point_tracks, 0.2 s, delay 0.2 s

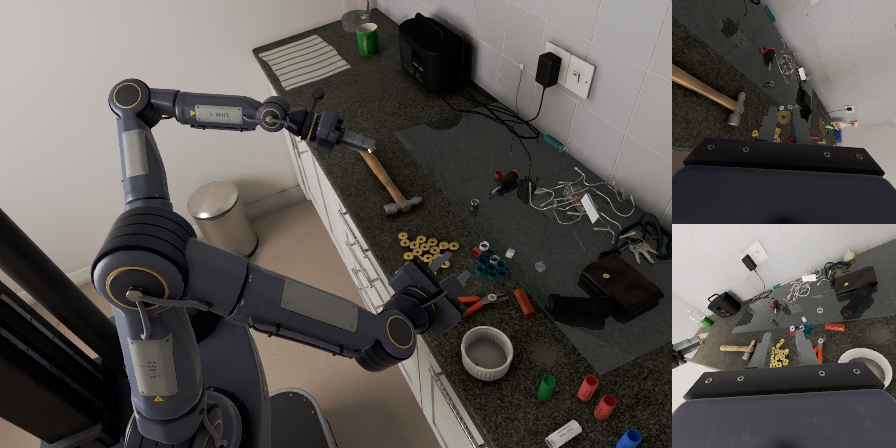R 197 74 769, 60 -37 71, 66 73 -19, 33. L 73 -177 1047, 95 31 10, 17 -19 -97, 19. Camera 844, -17 -68 -72
0: (418.4, 302.1, 0.684)
1: (441.1, 255.5, 0.774)
2: (463.5, 278.9, 0.764)
10: (316.9, 128.0, 1.035)
11: (368.8, 142.2, 1.028)
12: (364.8, 148.3, 1.066)

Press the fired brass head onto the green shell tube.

0: (416.7, 294.7, 0.678)
1: (428.9, 235.1, 0.759)
2: (454.1, 258.0, 0.762)
10: (327.9, 139.3, 1.016)
11: (378.9, 157.3, 0.999)
12: (377.1, 162.5, 1.017)
